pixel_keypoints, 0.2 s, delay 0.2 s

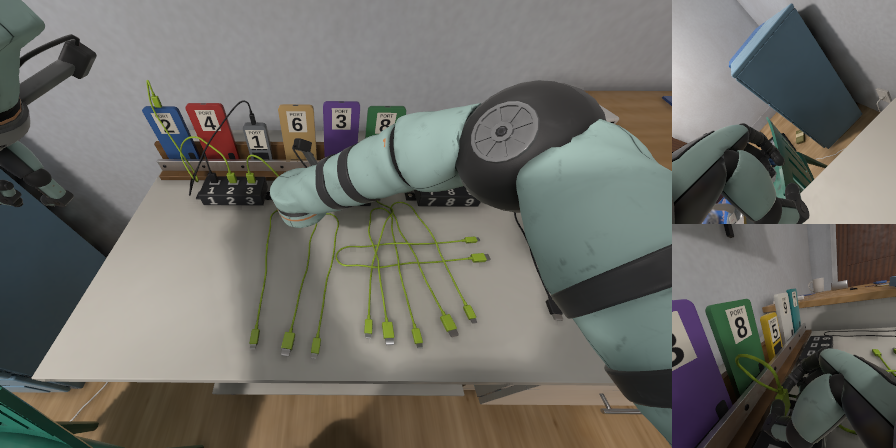R 49 -106 577, 4 -29 96, 100 -3 -5, 4, tips 15 28 91, 15 52 92, 6 38 53. L -324 -19 300, 1 64 77, 100 0 -1, 15, tips 14 -20 90, 14 -59 92, 5 -37 62. Base. Head 0 33. Camera 433, 0 -63 -77

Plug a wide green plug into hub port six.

R525437507518425505526424506t502511494i502490495m500500500 L106310500t500500500i501499500m500500500 B500500500
